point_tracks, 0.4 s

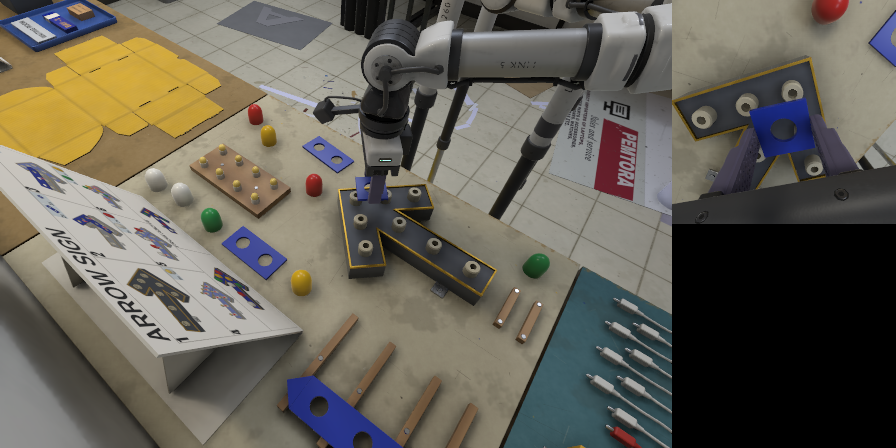R 63 -69 617, -3 60 80, -5 -80 60, 51. Base. Camera 548, 4 -60 -80
0: (380.6, 125.1, 0.521)
1: (374.0, 198.3, 0.596)
2: (369.6, 167.8, 0.638)
base: (0.000, 0.000, 0.000)

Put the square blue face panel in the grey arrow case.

0: (366.8, 123.6, 0.537)
1: (362.1, 192.6, 0.615)
2: (357.3, 167.3, 0.651)
